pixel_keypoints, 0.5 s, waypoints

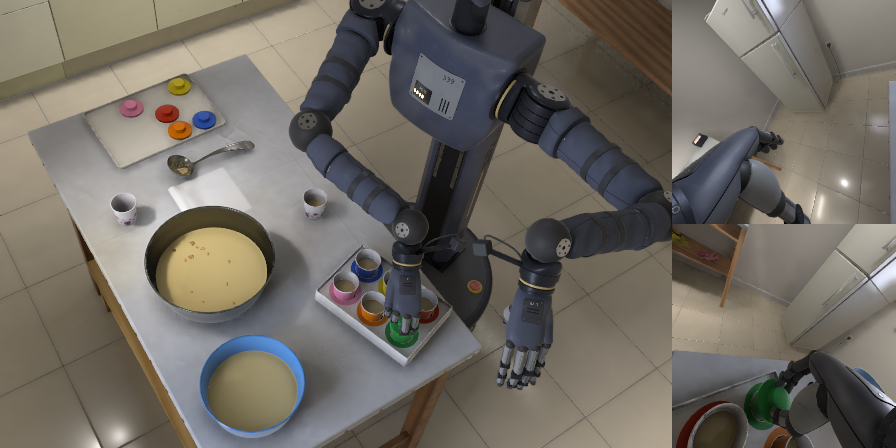R 149 206 1643, -8 60 80, -1 80 -60, 23, tips 14 26 124, 24 64 126, 6 64 125, -10 42 58, -22 41 53. L 297 221 1339, -7 59 80, 17 -79 60, 96, tips 15 12 123, 21 -106 124, 4 -106 125, -13 -107 122, -28 -104 102. Base. Camera 1522, 8 -59 -80

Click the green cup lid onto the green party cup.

R577593491568629489569645495t502509498i499495499m500499500r501499501l500500500 L686638500669646500666734500 B500500501
